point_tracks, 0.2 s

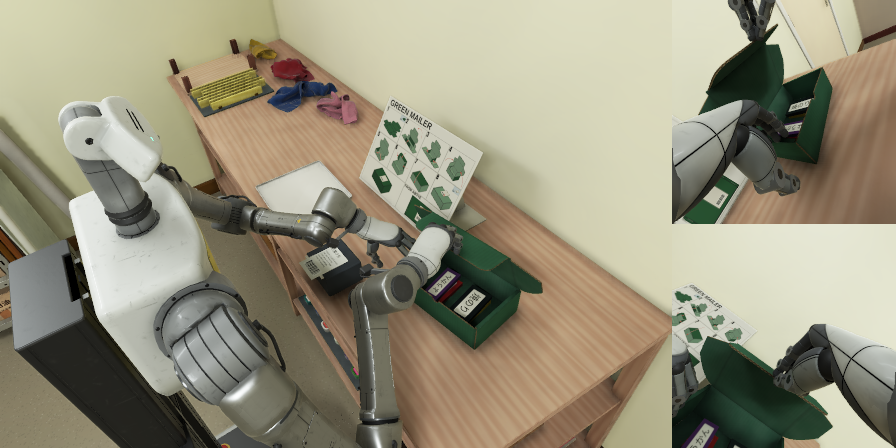R 240 49 1039, 54 14 83, 39 -91 -10, 0, tips 18 46 134, 25 56 135, 7 56 135, -11 51 131. L 152 103 1228, 32 72 62, -93 10 36, 64, tips 12 -10 134, 25 -91 136, 7 -91 135, -11 -92 132. Base. Camera 1016, -13 -73 -68
0: (423.0, 239.1, 0.940)
1: (442.2, 249.3, 1.040)
2: (446.0, 241.1, 1.038)
3: (0.018, 0.046, 0.134)
4: (0.025, 0.056, 0.135)
5: (0.007, 0.056, 0.135)
6: (-0.011, 0.051, 0.131)
10: (381.5, 229.9, 1.154)
11: (377.8, 263.6, 1.243)
12: (409.3, 261.3, 1.213)
13: (0.012, -0.010, 0.134)
14: (0.025, -0.091, 0.136)
15: (0.007, -0.091, 0.135)
16: (-0.011, -0.092, 0.132)
base: (0.000, 0.000, 0.000)

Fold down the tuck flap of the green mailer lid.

0: (423.6, 240.2, 0.943)
1: (442.6, 250.3, 1.043)
2: (446.4, 242.1, 1.041)
3: (0.019, 0.054, 0.132)
4: (0.024, 0.051, 0.134)
5: (0.006, 0.054, 0.134)
6: (-0.011, 0.052, 0.131)
10: (382.5, 231.6, 1.157)
11: (377.5, 265.1, 1.247)
12: (409.4, 263.3, 1.218)
14: (0.025, -0.090, 0.136)
15: (0.007, -0.092, 0.137)
